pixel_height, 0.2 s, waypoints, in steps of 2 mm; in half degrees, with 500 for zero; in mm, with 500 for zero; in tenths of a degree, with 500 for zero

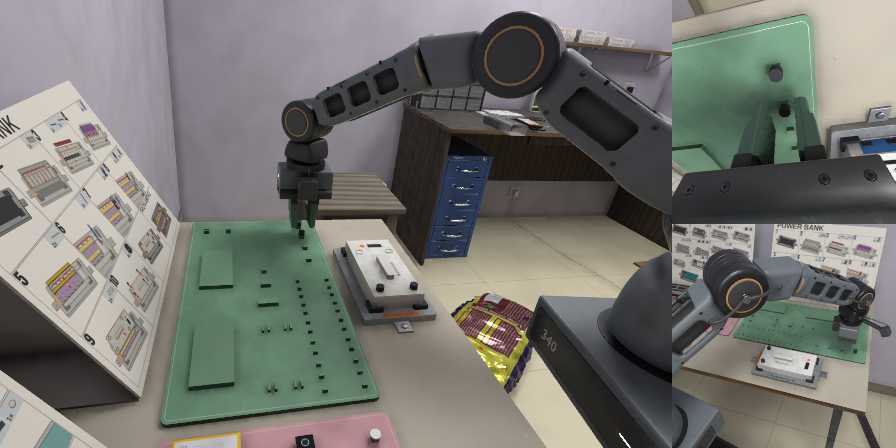R -33 346 717, 0 100 -1, 97 0 23, 22. Base. Camera 1192, 4 44 90, 100 -9 0

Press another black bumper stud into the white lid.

R301217423 B500500500
